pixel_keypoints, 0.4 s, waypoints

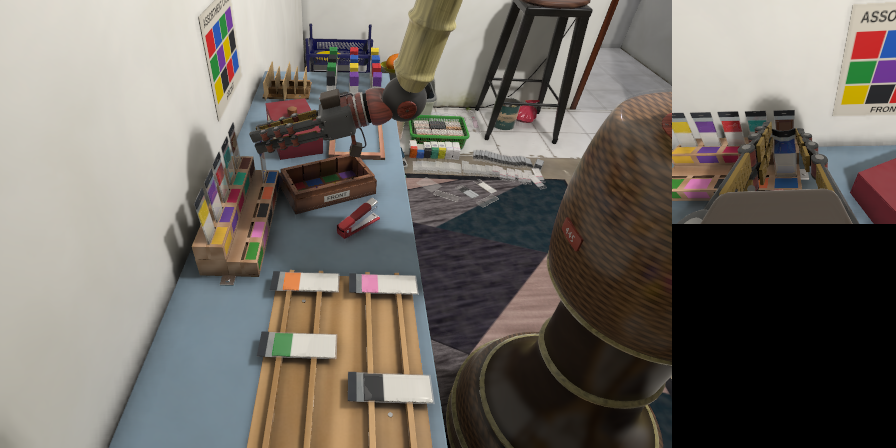R -140 -177 843, -96 20 18, 1 -66 75, 37. Camera 553, 0 -76 -65

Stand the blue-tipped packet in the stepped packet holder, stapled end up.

R486357517428389519432370513
